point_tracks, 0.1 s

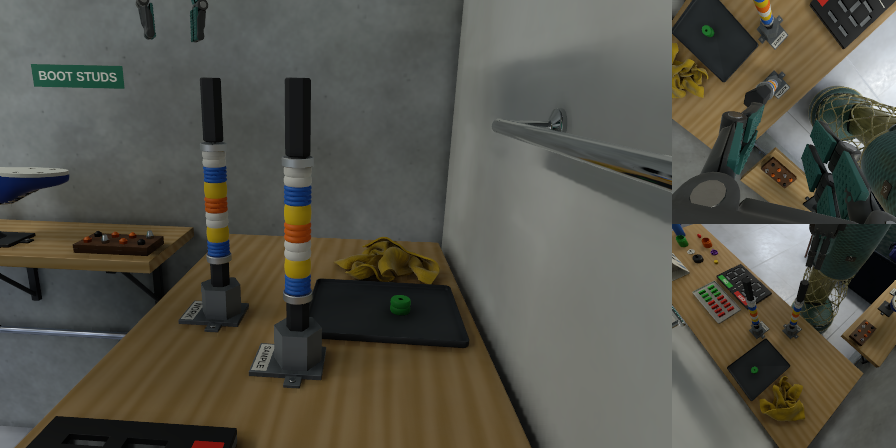R -247 -297 710, -2 96 28, -90 10 -42, 56. Base. Camera 404, 2 -96 -28
0: (166.5, -62.2, 0.677)
1: (198.2, 29.0, 0.726)
2: (145.7, 25.2, 0.694)
base: (0.000, 0.000, 0.000)

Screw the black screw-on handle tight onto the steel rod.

done
